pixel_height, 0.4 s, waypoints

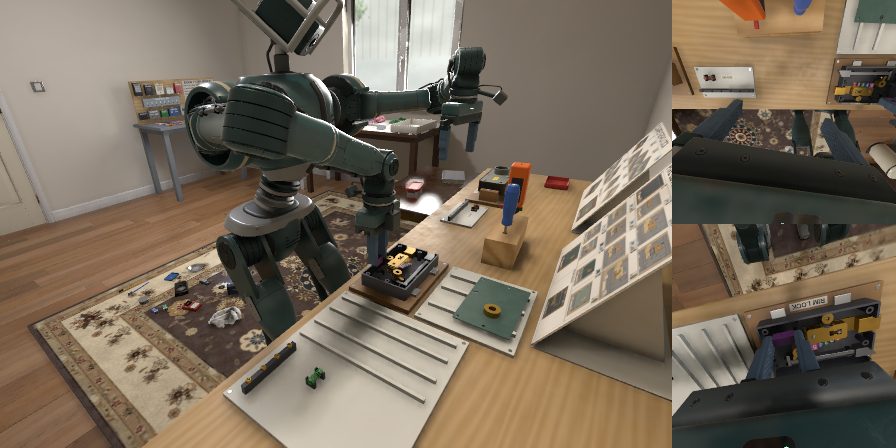R 80 389 669, 0 100 -1, 60 1 80, 29. L 307 209 883, -1 100 1, -77 0 -64, 110. Base. Camera 454, -1 42 91, 100 3 0

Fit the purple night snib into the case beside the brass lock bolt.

R377255062500500500471 B500500500
